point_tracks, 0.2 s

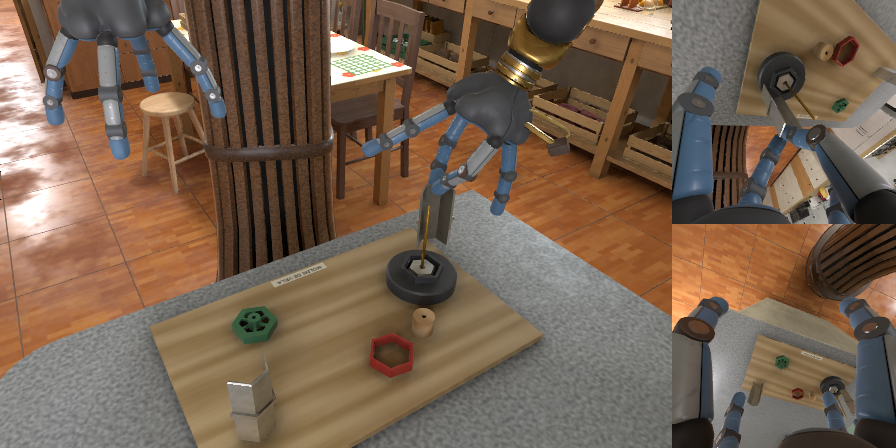R -276 -159 713, 0 81 58, 99 -7 9, 195, tips 0 -110 179, 109 0 179, 0 109 179, -109 0 179. L 162 -66 801, -47 75 47, 11 57 -81, 0, tips 0 8 179, 118 0 176, 0 -9 178, -129 0 171. Camera 1522, 0 -82 -58
0: (115.2, 18.8, 0.643)
1: (55.8, 112.5, 0.703)
2: (215.2, 105.6, 0.723)
3: (0.000, -0.110, 0.179)
4: (0.109, 0.000, 0.179)
5: (0.000, 0.109, 0.179)
6: (-0.109, 0.000, 0.179)
10: (484.7, 115.7, 0.745)
11: (440.2, 184.1, 0.793)
12: (436.7, 177.6, 0.809)
13: (0.000, 0.008, 0.179)
14: (0.118, 0.000, 0.176)
15: (0.000, -0.009, 0.178)
16: (-0.129, 0.000, 0.171)

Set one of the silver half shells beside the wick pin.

0: (115.2, 18.9, 0.643)
1: (55.8, 112.7, 0.702)
2: (215.2, 105.6, 0.722)
10: (478.1, 120.1, 0.733)
11: (433.0, 188.9, 0.782)
12: (429.8, 182.2, 0.798)
13: (0.000, -0.003, 0.171)
14: (0.118, 0.000, 0.177)
15: (0.000, 0.008, 0.168)
